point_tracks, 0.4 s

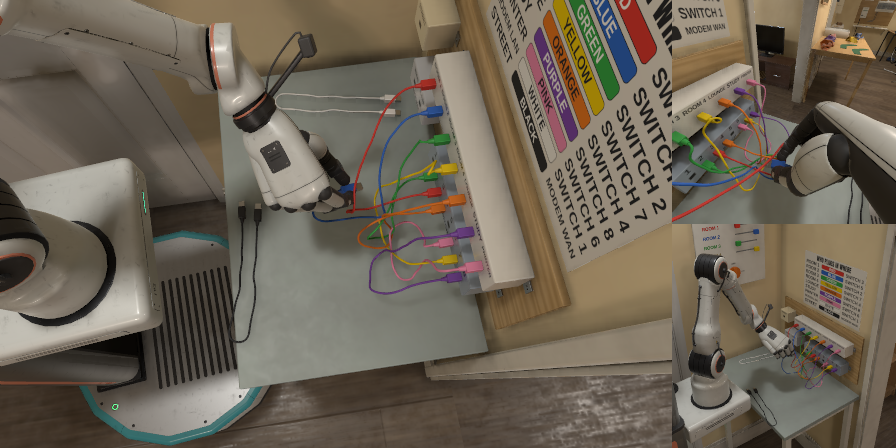R 14 -63 784, 49 15 86, 23 93 -29, 1, tips 21 51 176, 23 83 178, 10 63 91, -14 60 82, -31 58 74. Camera 920, -1 -32 -95
0: (304.1, 168.1, 0.681)
1: (341.7, 180.5, 0.787)
2: (344.5, 191.5, 0.781)
3: (0.021, 0.051, 0.176)
4: (0.023, 0.083, 0.178)
5: (0.010, 0.063, 0.091)
6: (-0.014, 0.060, 0.082)
7: (-0.031, 0.058, 0.074)

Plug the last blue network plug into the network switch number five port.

0: (317.5, 158.4, 0.648)
1: (329.7, 179.2, 0.766)
2: (335.0, 189.3, 0.761)
3: (0.022, 0.060, 0.174)
4: (0.024, 0.074, 0.176)
5: (0.009, 0.063, 0.091)
6: (-0.015, 0.060, 0.081)
7: (-0.030, 0.059, 0.074)
